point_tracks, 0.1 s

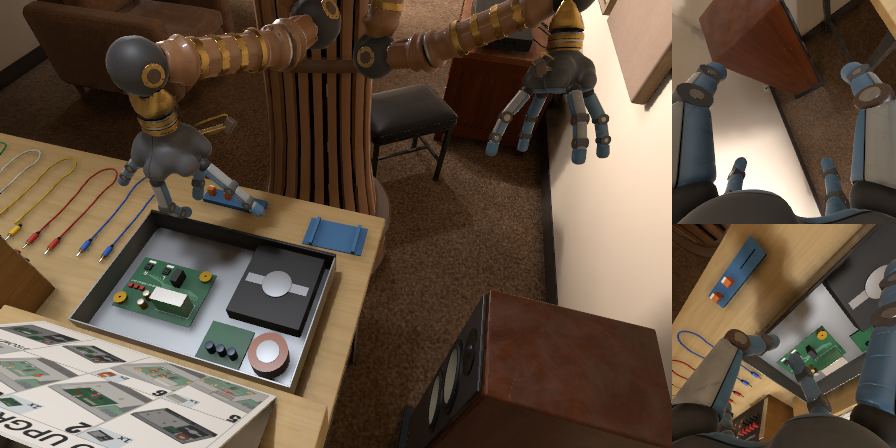R -287 -45 792, -1 64 77, -28 74 -62, 25, tips 0 -22 179, 146 0 157, 0 22 179, -146 0 157. L 422 -150 796, -2 96 28, -100 -2 1, 195, tips 0 110 179, 110 0 179, 0 -110 179, -110 0 179. Base. Camera 753, 0 -63 -78
0: (171.9, 153.1, 0.700)
1: (195.9, 192.4, 0.806)
2: (184.6, 208.2, 0.778)
3: (0.000, -0.022, 0.179)
4: (0.146, 0.000, 0.157)
5: (0.000, 0.022, 0.179)
6: (-0.146, 0.000, 0.157)
10: (556.9, 84.4, 0.763)
11: (492.3, 146.8, 0.797)
12: (600.7, 149.1, 0.796)
13: (0.000, 0.110, 0.179)
14: (0.110, 0.000, 0.179)
15: (0.000, -0.110, 0.179)
16: (-0.110, 0.000, 0.179)
base: (0.000, 0.000, 0.000)

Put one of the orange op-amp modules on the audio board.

0: (184.3, 135.5, 0.732)
1: (205.9, 174.5, 0.839)
2: (195.5, 189.5, 0.812)
3: (0.000, -0.023, 0.179)
10: (556.7, 84.3, 0.763)
11: (492.2, 146.8, 0.797)
12: (600.6, 149.0, 0.796)
